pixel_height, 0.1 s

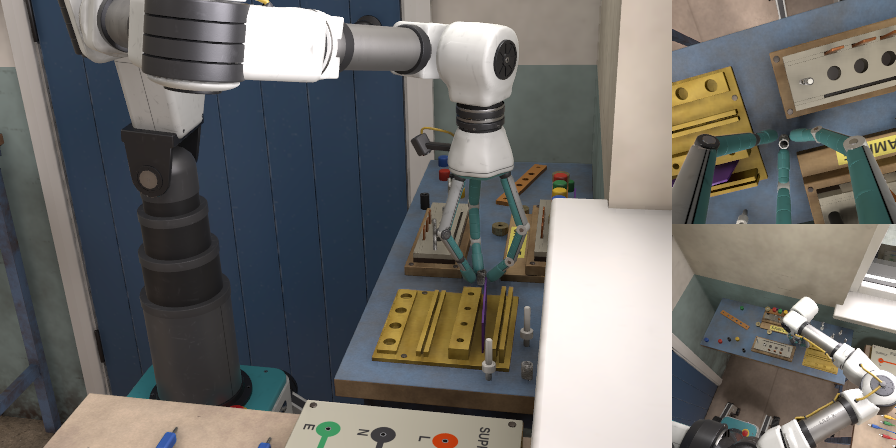R 157 549 1048, 0 100 0, 86 0 51, 18, tips 0 -16 200, 13 7 200, -13 7 199. Base. Camera 569, -3 41 91, 100 7 0

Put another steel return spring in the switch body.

R480270020500500500498t500504500i497498500m503498500 B500500500
